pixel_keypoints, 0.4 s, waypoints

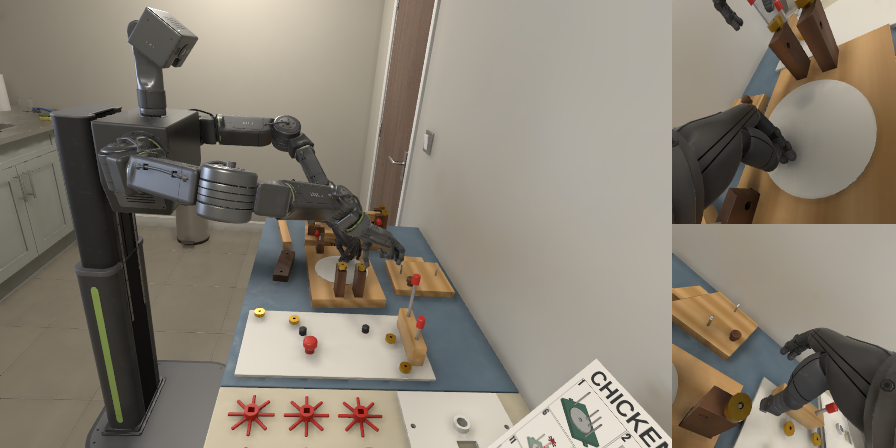R 117 95 952, 12 90 42, 99 -13 0, 65, tips 13 1 104, 20 78 106, 5 79 105, -8 34 55, -18 33 50. L 24 116 1159, -9 91 41, -78 -32 54, 0, tips 11 -53 90, 16 -27 99, 6 -29 95, -10 -37 99, -23 -65 92. Base. Camera 1469, 10 -91 -41

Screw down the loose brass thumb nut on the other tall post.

R542488498529555497559550497t500504500i500496500m500495500r500500500l500500499 L511505504503555506510560501t497521510i505481508m492484508r499495503l500500500 B500500500
